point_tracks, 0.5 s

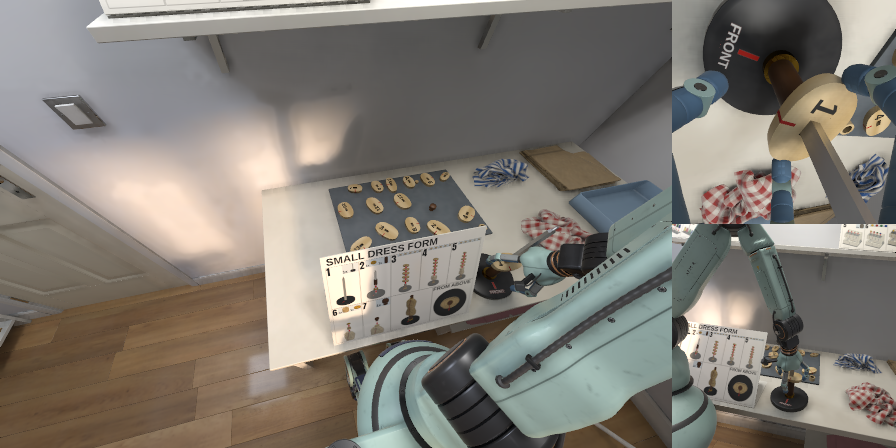R 508 132 654, 0 28 96, -6 -96 28, 91, tips 0 -53 147, 50 25 147, -47 24 147. Base. Camera 725, 0 -57 -82
0: (546.4, 264.0, 0.538)
1: (514.4, 288.0, 0.638)
2: (503.9, 249.2, 0.669)
3: (0.000, -0.053, 0.147)
4: (0.050, 0.025, 0.147)
5: (-0.047, 0.024, 0.147)
base: (0.000, 0.000, 0.000)

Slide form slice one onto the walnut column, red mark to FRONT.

0: (541.3, 266.2, 0.550)
1: (511.6, 291.3, 0.649)
2: (500.4, 249.9, 0.683)
3: (0.000, -0.061, 0.147)
4: (0.052, 0.030, 0.147)
5: (-0.052, 0.030, 0.147)
